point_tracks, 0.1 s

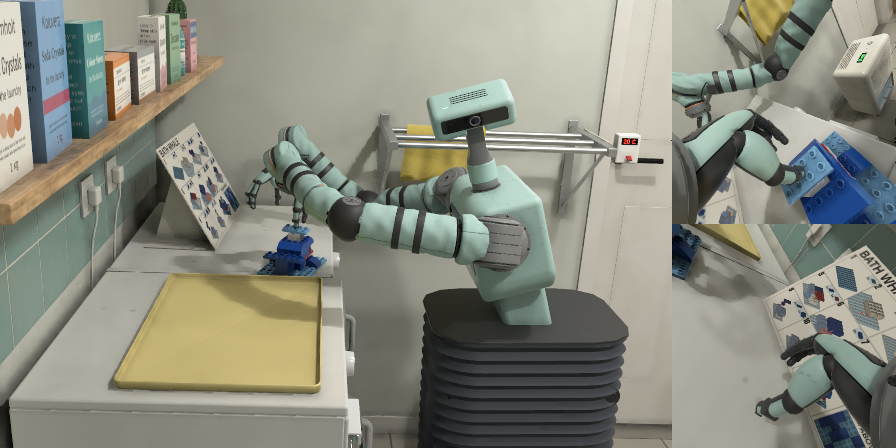R -204 -59 2188, -3 95 30, -85 13 -51, 64, tips 13 1 104, 18 78 105, 3 78 105. L -90 -6 1918, -4 95 30, -30 27 -91, 23, tips 12 -15 104, 13 -64 105, 5 -37 62. Base. Camera 1527, 4 -95 -30
0: (264.1, 161.4, 2.152)
1: (277.0, 200.6, 2.209)
2: (250.7, 204.0, 2.167)
3: (0.013, 0.001, 0.104)
4: (0.018, 0.078, 0.105)
5: (0.003, 0.078, 0.105)
10: (300.4, 174.3, 1.882)
11: (296.3, 223.1, 1.898)
12: (302.2, 218.5, 1.937)
13: (0.012, -0.015, 0.104)
14: (0.013, -0.064, 0.105)
15: (0.005, -0.037, 0.062)
base: (0.000, 0.000, 0.000)

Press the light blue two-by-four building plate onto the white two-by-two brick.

0: (264.1, 161.5, 2.152)
1: (277.1, 200.6, 2.210)
2: (250.7, 204.1, 2.167)
3: (0.012, 0.000, 0.104)
4: (0.018, 0.077, 0.106)
5: (0.003, 0.077, 0.105)
10: (300.3, 177.8, 1.885)
11: (296.3, 226.4, 1.901)
12: (302.2, 221.7, 1.940)
13: (0.013, -0.014, 0.104)
15: (0.005, -0.037, 0.063)
